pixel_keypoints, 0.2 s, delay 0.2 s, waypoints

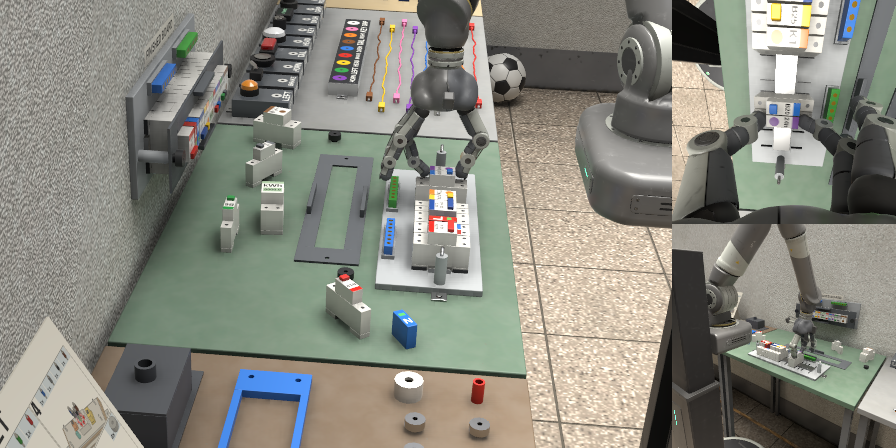R 182 -100 1867, -1 94 34, -100 -3 7, 42, tips 0 -36 175, 30 95 177, 0 29 177, -30 95 176. Camera 837, 4 -89 -45

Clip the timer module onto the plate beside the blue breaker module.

R606311501624413500584411500t500497500i500514493m500506501r500514493
